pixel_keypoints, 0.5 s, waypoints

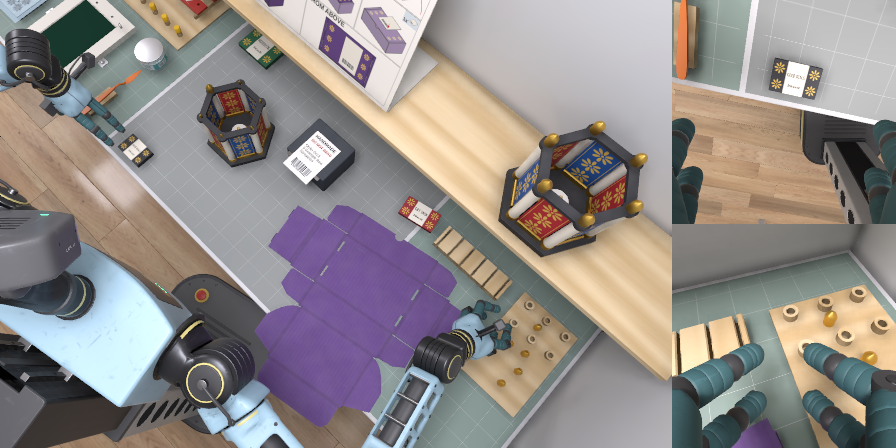R 330 205 1055, 68 -16 72, 46 85 -24, 25, tips 19 -20 131, 19 21 131, -19 21 131, -19 -20 131. L -521 -222 1067, 0 28 96, 85 51 -15, 112, tips 19 66 131, 19 -66 131, -19 -66 131, -19 66 131. Base. Camera 1154, 0 -28 -96

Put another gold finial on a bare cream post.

R649704502673665499682691500t500500500i500500500m500500500r500500500 L225297500279365500231320500 B500500500
